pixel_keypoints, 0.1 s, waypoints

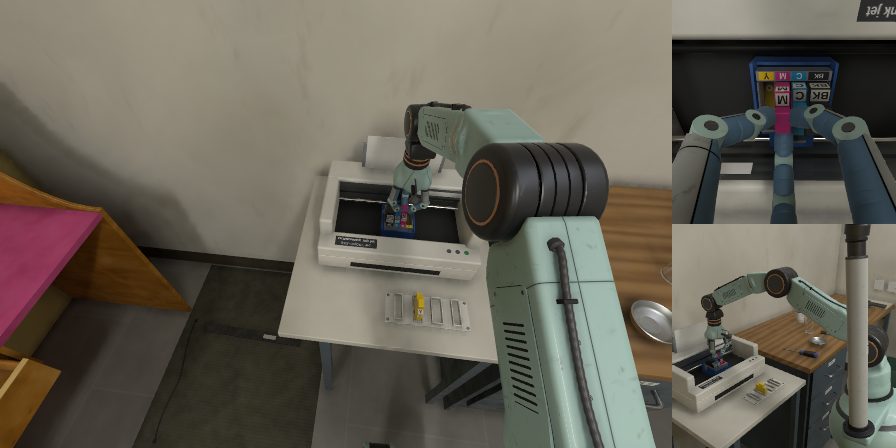R 183 -47 817, 0 63 77, -80 -46 38, 13, tips 0 -16 146, 12 6 146, -12 7 145. Base. Camera 751, 0 -63 -78

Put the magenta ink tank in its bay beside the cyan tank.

R576422500571475503564470498t500500499i500500500m500500500 B500501500
